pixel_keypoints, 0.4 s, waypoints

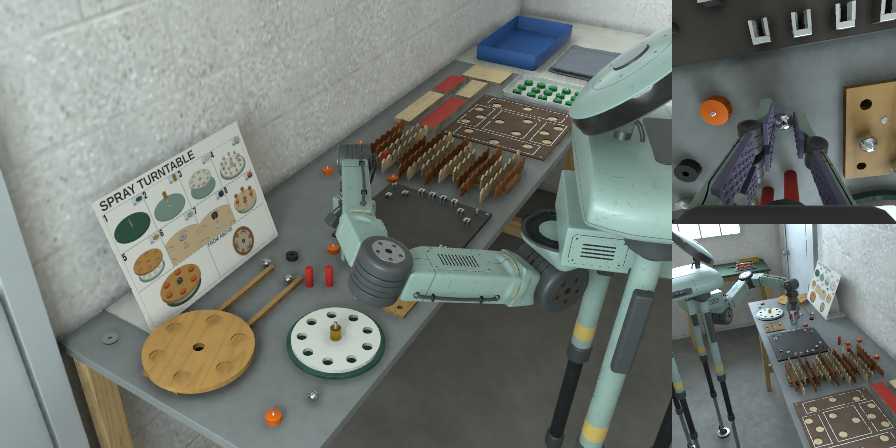R 42 67 1605, 1 83 56, 73 37 -57, 18. Base. Camera 992, -1 -83 -56

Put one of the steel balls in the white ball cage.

R510454458507520457514525464 B500500500
